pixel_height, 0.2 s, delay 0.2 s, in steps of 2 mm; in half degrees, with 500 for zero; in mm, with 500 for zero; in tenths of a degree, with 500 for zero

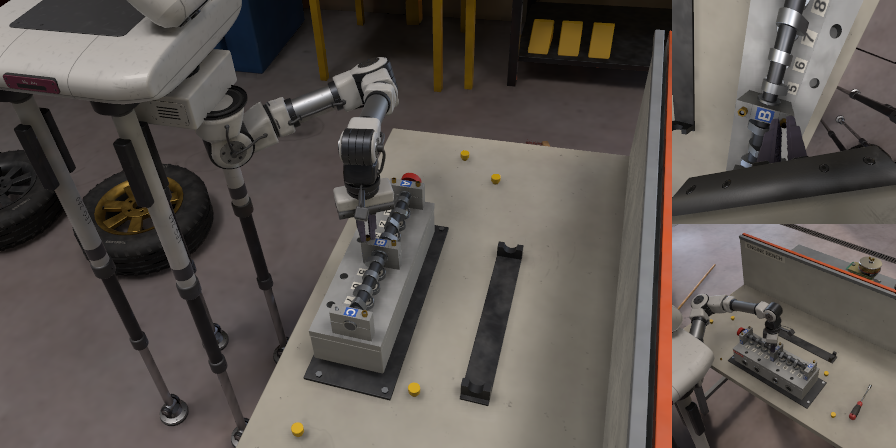R -42 982 1024, -1 100 1, -98 -1 -18, 9. Base. Camera 1997, -7 68 73, 99 11 0

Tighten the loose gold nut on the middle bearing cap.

R367233507500512500515 B500500500
